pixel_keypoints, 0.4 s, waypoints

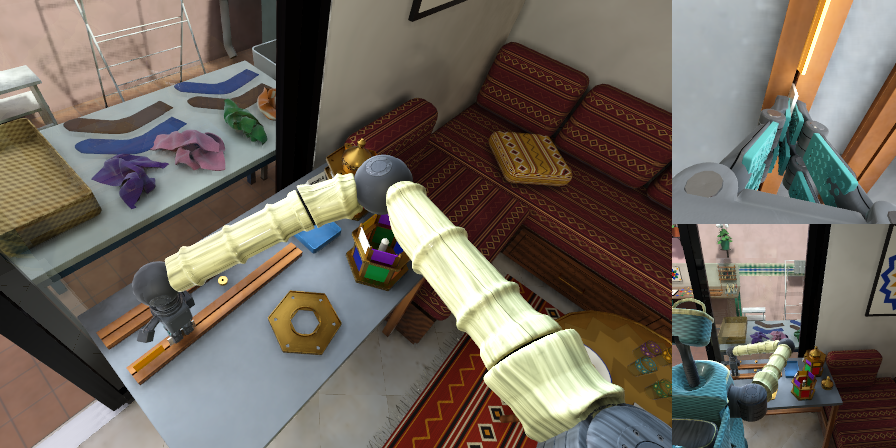R -378 261 893, -13 62 77, -74 -58 35, 2. Base. Camera 948, 13 -62 -77

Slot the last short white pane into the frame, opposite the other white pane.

R333612465347650470342643467 B500500500
